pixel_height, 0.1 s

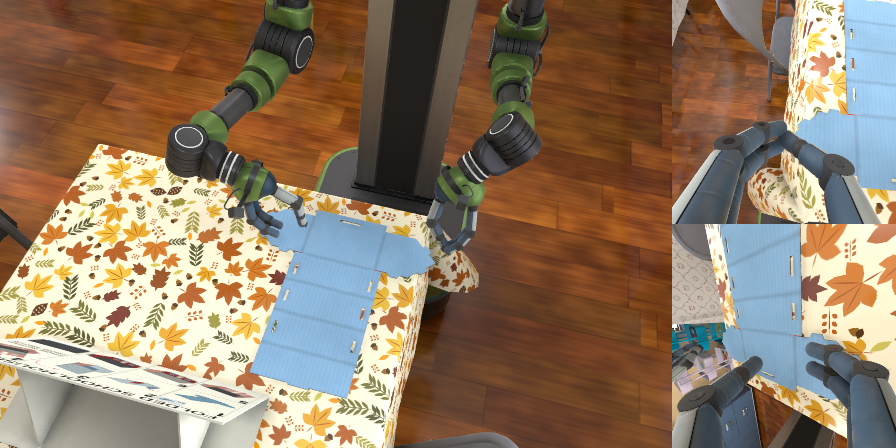R -66 1038 779, 55 81 -19, -79 58 18, 46, tips 0 -32 146, 12 31 146, -12 31 147. L 238 1042 741, -13 87 -48, -97 0 25, 0, tips 0 2 145, 12 -6 146, -12 -6 146. Base. Camera 1113, 2 80 60, 100 -3 0

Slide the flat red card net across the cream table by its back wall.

R302245070502501493501t500500499i500500500m500500500 L446243071t500499500i500500499m500500499 B500500500
